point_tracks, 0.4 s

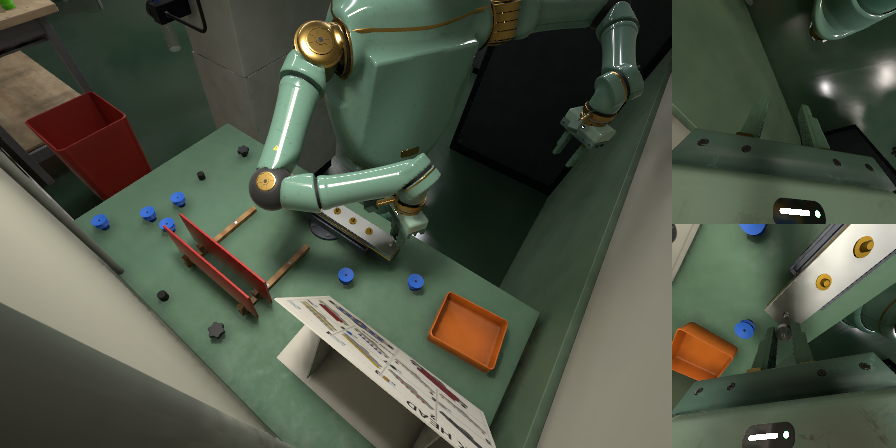R 152 30 824, -3 60 80, -37 -75 55, 21. L 632 -188 923, -2 59 81, -31 -77 55, 42. Base. Camera 1657, 2 -58 -81
0: (406.3, 204.0, 0.728)
1: (400.6, 241.6, 0.813)
2: (392.9, 228.9, 0.836)
10: (591.9, 118.5, 0.825)
11: (556.2, 147.6, 0.940)
12: (571.7, 162.6, 0.905)
base: (0.000, 0.000, 0.000)

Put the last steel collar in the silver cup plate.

0: (405.6, 204.7, 0.730)
1: (397.9, 238.8, 0.821)
2: (394.2, 232.5, 0.831)
10: (591.9, 118.5, 0.825)
11: (556.3, 147.7, 0.940)
12: (571.8, 162.6, 0.905)
